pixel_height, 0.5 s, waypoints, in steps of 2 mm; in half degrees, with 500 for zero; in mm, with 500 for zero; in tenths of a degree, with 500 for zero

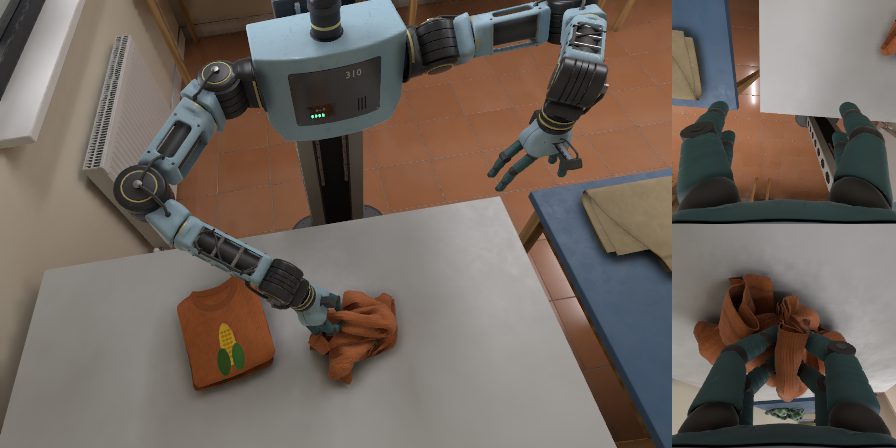R -64 891 300, 38 93 -4, 12 -1 99, 4, tips 19 -8 132, 19 12 132, -19 9 132, -19 -9 132. L 350 656 523, 0 100 0, -97 0 -23, 112, tips 19 66 131, 19 -66 131, -19 -66 131, -19 66 131. Base. Camera 1753, -5 84 53, 100 6 0

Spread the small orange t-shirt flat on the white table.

R340307466499501501496t500530480i500458469m500459468r500539469 L527171549500500500500 B500499500
